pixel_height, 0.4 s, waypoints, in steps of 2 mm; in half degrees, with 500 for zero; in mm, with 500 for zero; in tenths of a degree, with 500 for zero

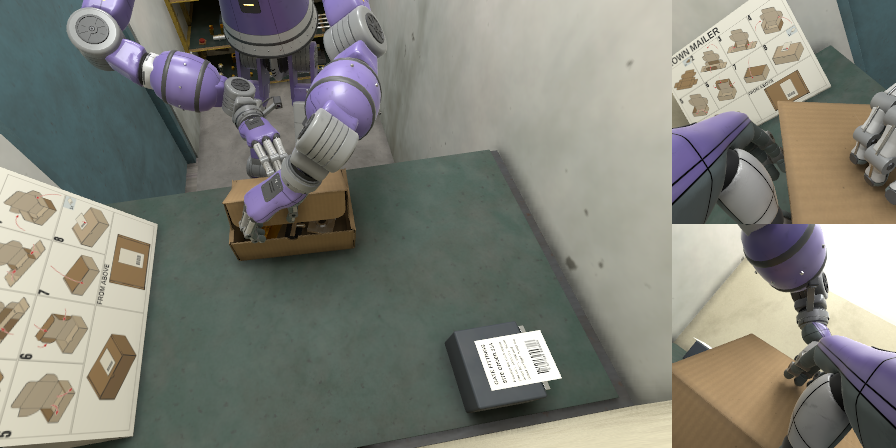R -127 590 487, 33 66 -67, 29 -75 -59, 96, tips 16 -9 123, 21 104 125, 4 104 125, -13 105 121. L -130 567 360, -1 100 4, 95 0 31, 44, tips 15 -17 124, 21 -76 125, 4 -76 126, -12 -77 121. Base. Camera 1557, -2 85 53, 100 3 0

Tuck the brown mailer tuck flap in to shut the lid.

R284179481517500509499t499503501i500499500m500499500 L275227486501500500502t503502500i500500500r500500500 B500500500
